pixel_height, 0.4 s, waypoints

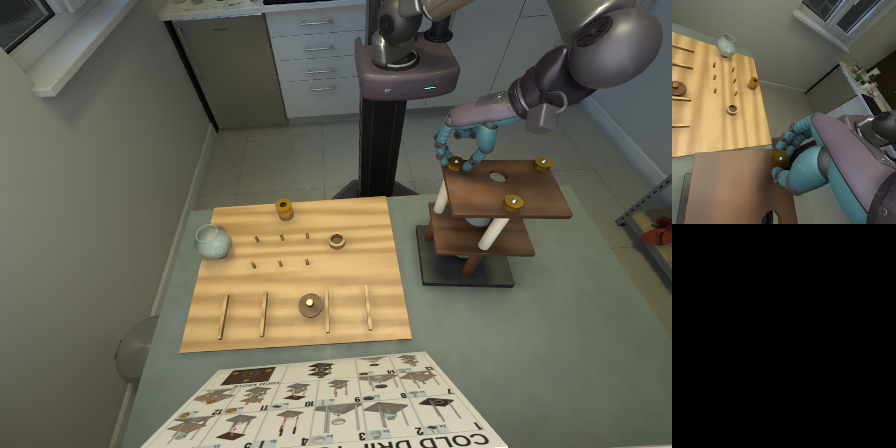R 196 385 402, 0 100 -1, -81 1 59, 22, tips 13 29 124, 23 67 125, 5 64 125, -11 43 56, -22 42 51. Base. Camera 662, -4 82 58, 100 5 0

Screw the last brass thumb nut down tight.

R457158281501403500506t501497500i500502500m500505500r501500500l501499501 B500499500
